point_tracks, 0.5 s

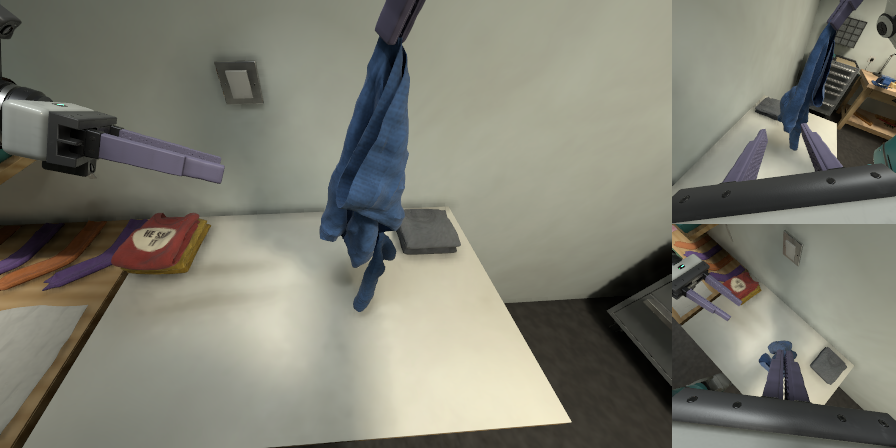R 58 -195 240, -28 41 87, 77 -45 46, 4. L -175 -80 348, 83 16 53, 45 37 -81, 60. Base. Head 3 46. Camera 567, 0 -70 -72
0: (500.9, -218.8, 0.136)
1: (386.0, 23.8, 0.235)
2: (401.9, 22.0, 0.246)
10: (96.7, 137.1, 0.285)
11: (212.3, 172.2, 0.316)
12: (210.0, 161.6, 0.381)
base: (0.000, 0.000, 0.000)
head: (0.050, 0.798)

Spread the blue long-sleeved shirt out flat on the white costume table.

0: (521.4, -205.1, 0.145)
1: (398.7, 20.1, 0.244)
2: (417.1, 20.6, 0.255)
10: (118.3, 149.5, 0.288)
11: (228.8, 182.6, 0.309)
12: (230.0, 160.4, 0.371)
